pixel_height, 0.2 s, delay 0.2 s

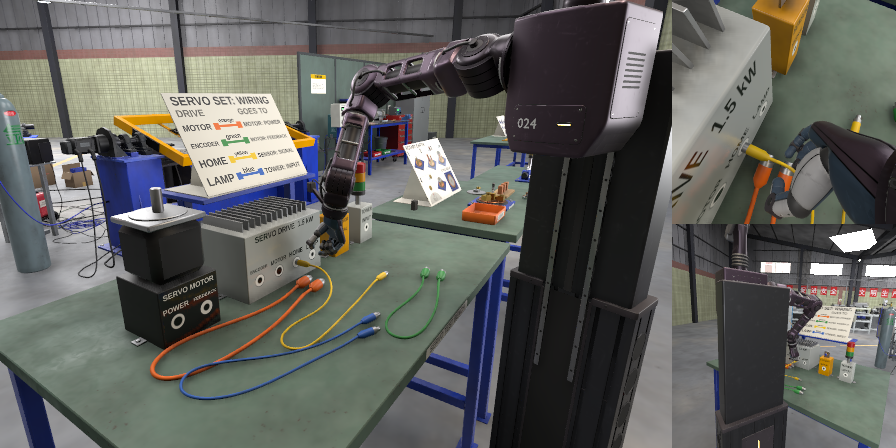R -58 381 997, -61 75 -27, 50 62 60, 17, tips 14 19 90, 14 60 92, 6 37 62, -8 34 55, -18 33 50. Base. Camera 471, 0 29 96, 100 1 0

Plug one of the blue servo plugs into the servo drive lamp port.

R314252090500500500501t500500500i500500500m500500500l500500500 B524509500
